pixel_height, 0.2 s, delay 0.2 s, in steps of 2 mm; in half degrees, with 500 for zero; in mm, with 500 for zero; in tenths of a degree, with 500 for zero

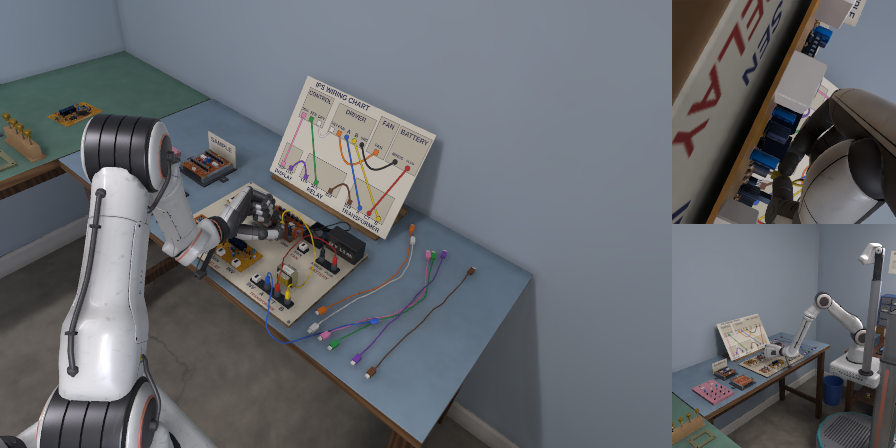R -44 844 932, 94 27 23, -24 0 97, 0, tips 25 54 155, 26 77 157, 10 64 89, -14 62 79, -31 59 72. Base. Camera 1719, 7 66 74, 99 -11 0

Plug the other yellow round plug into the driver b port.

R284226432500500500501t503526484i506475482m500500500r500500500l501500499 B500500500
